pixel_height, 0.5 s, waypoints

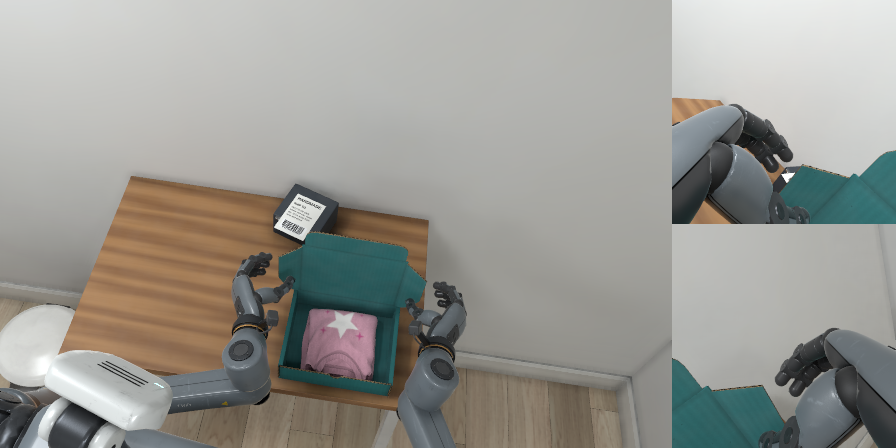R 263 1124 651, -36 50 79, 89 -6 45, 47, tips 16 15 123, 26 78 125, 6 79 125, -16 79 121. L -31 1121 694, 61 32 73, 76 5 -65, 47, tips 17 -15 123, 26 -78 125, 6 -78 125, -15 -78 121. Base. Camera 1323, 6 81 59, 100 -8 0

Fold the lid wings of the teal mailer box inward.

R431308198499501478500t500500500i500500500m500500500r500500500 L268279203491497531499t500500500i500500500m500500500r500500500 B500500500
